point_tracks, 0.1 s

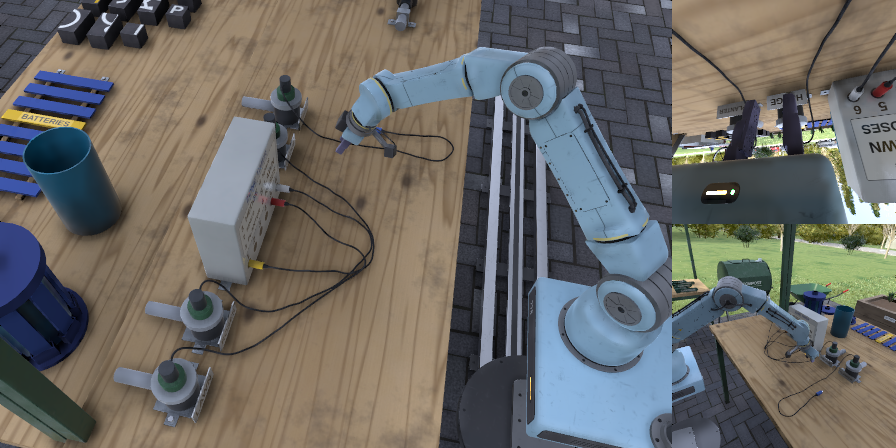R 13 -179 1271, -43 44 79, -24 78 -57, 28. Camera 1018, 2 -58 -81
0: (364.6, 115.4, 1.177)
1: (342.9, 139.1, 1.285)
2: (338.0, 153.7, 1.257)

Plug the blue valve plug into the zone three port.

0: (378.5, 105.3, 1.206)
1: (356.4, 129.2, 1.315)
2: (351.7, 143.2, 1.288)
